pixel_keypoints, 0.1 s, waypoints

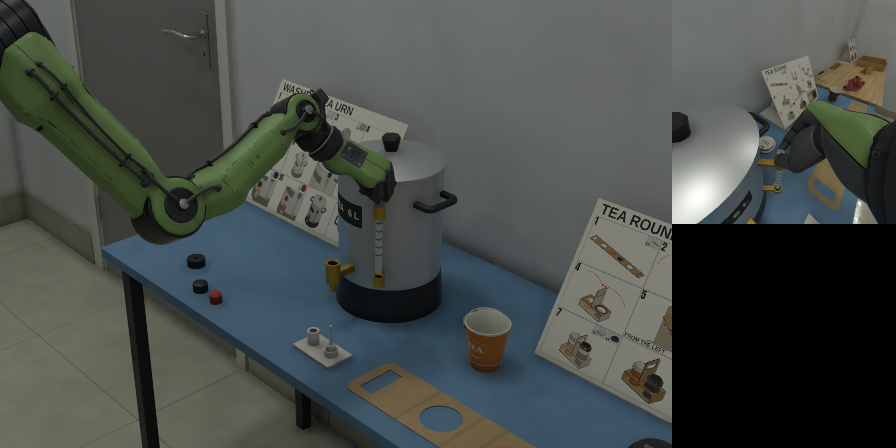R 74 -51 1775, 22 60 77, 89 19 -41, 0, tips 15 37 124, 16 59 125, 7 45 64, -10 42 58. Base. Camera 1026, -1 -90 -44

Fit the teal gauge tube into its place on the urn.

R527394502537459501545461502t500507498i501493498m500500500r500498501 B500500500
